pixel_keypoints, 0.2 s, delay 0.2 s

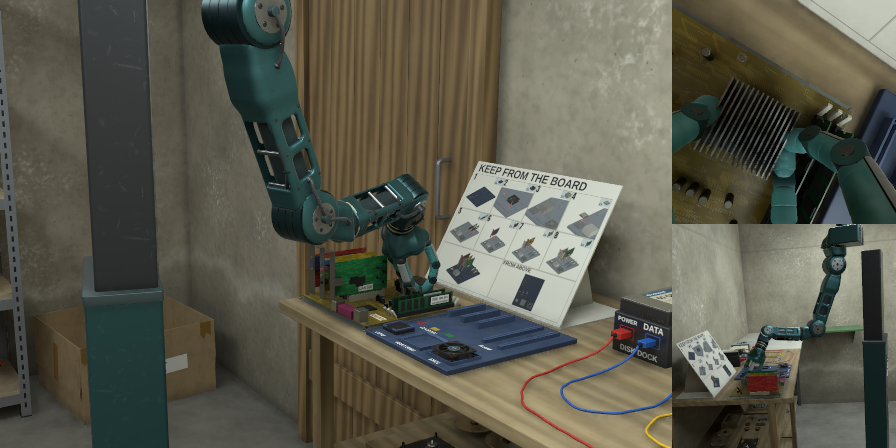R 178 128 1756, 36 84 41, 52 18 -83, 34, tips 0 -63 152, 6 3 151, -6 3 150. Base. Camera 522, 0 -98 -21

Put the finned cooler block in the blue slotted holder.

R566500495577568497594578494t500539494i470482472m527484476 B500500500
